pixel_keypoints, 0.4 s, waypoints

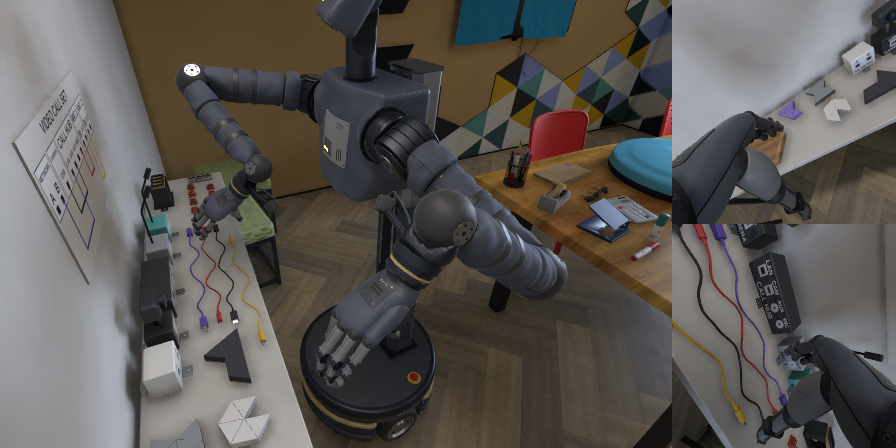R -324 8 1067, -28 49 83, -77 40 -50, 96, tips 15 -12 123, 21 106 124, 4 106 125, -13 107 122, -28 104 102. L 35 176 539, 2 82 57, 89 -28 37, 96, tips 15 12 123, 21 -106 124, 4 -106 125, -13 -107 122, -28 -104 102. Base. Camera 710, -2 -82 -57

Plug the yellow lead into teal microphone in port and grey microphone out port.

R386456543408474538369486561t500500500i500500500r500500500 L525591500
